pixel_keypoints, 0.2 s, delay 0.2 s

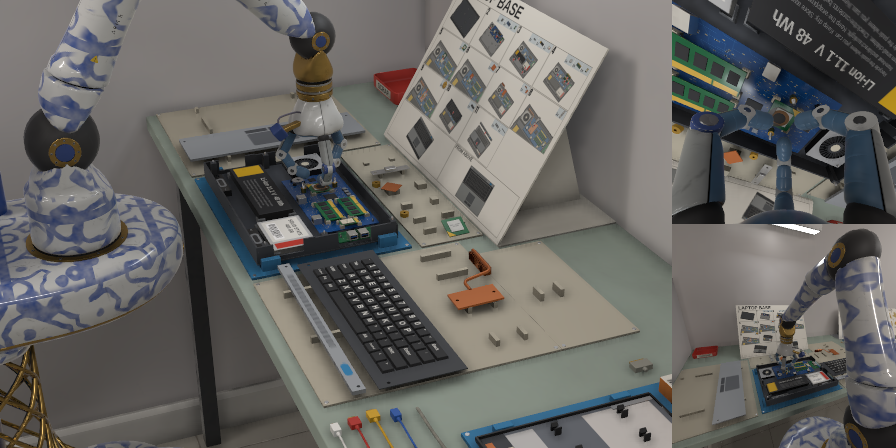R -31 -78 1900, 3 89 46, -33 -43 84, 27, tips 0 -22 133, 19 11 132, -19 11 133. Base. Camera 832, -3 -89 -46

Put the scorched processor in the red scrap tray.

R479342503486447504478432502t500500500i500500500m500500500
